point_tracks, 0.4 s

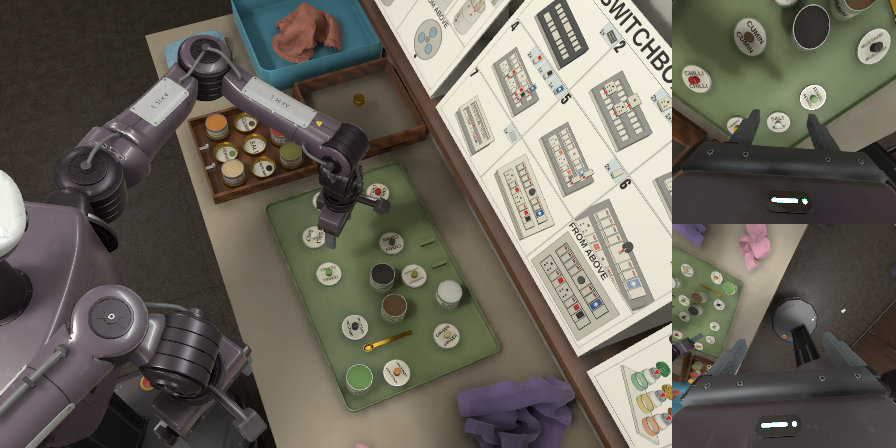R -156 230 827, -1 49 87, -58 71 -40, 110. L 6 11 1386, -2 49 87, -42 79 -45, 68. Base. Camera 1327, 1 -49 -87
0: (196.0, 376.8, 0.722)
1: (244.9, 362.9, 0.853)
2: (177.6, 446.5, 0.801)
10: (338.8, 198.9, 1.281)
11: (329.0, 244.7, 1.366)
12: (346.0, 212.0, 1.406)
base: (0.000, 0.000, 0.000)

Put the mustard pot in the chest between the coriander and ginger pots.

0: (196.2, 377.0, 0.722)
1: (245.1, 363.0, 0.853)
2: (177.7, 446.5, 0.801)
10: (376.8, 229.2, 1.266)
11: (364.7, 273.5, 1.352)
12: (380.8, 239.6, 1.391)
